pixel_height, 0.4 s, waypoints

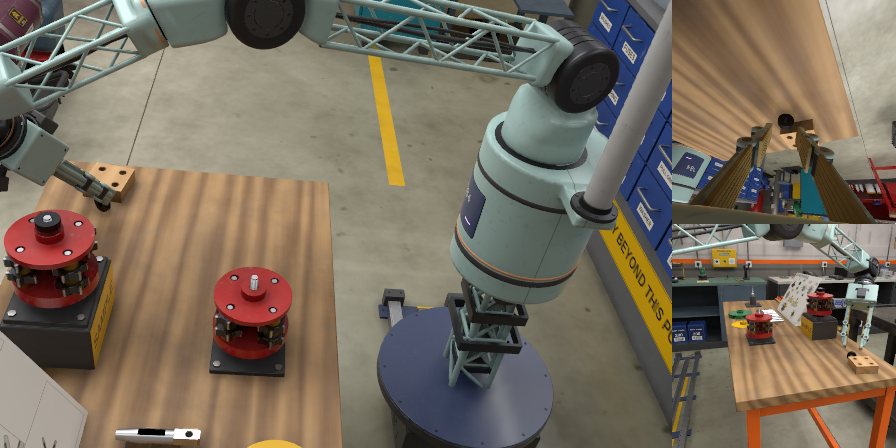R -350 855 1090, 38 76 52, -81 0 59, 47. Camera 924, 8 63 77, 99 -13 0

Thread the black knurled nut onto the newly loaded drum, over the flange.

R093201030500502500500
